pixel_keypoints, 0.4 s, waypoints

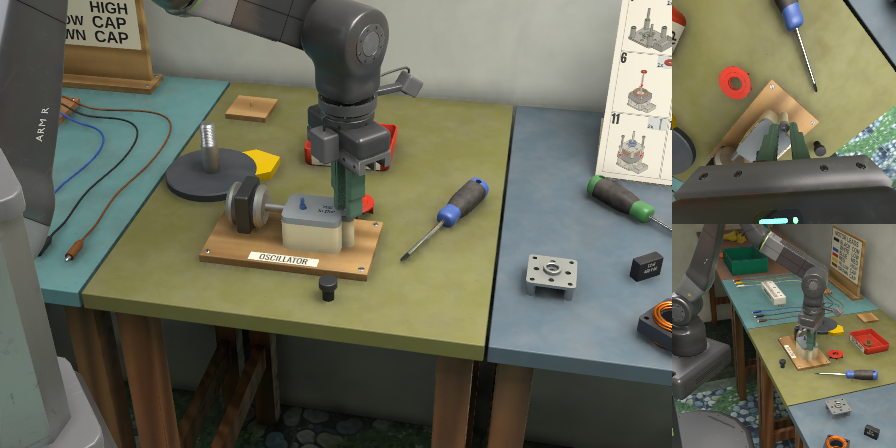R 15 -26 1157, 1 83 56, 57 45 -69, 16. Base. Camera 700, -1 -83 -56

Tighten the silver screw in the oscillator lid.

R511341500507462496515473505 B500500500
